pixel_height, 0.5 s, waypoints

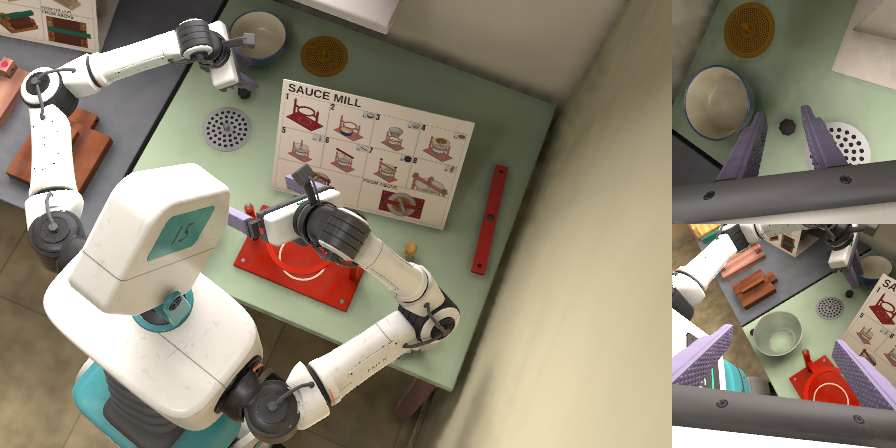R -103 1256 523, -55 67 50, 82 30 49, 128. L -153 1533 927, 31 91 26, 25 19 -95, 44. Base. Camera 1651, 2 94 35, 100 -2 0

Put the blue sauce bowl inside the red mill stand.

R256195396500500500500 L254053084502514508500 B500500500
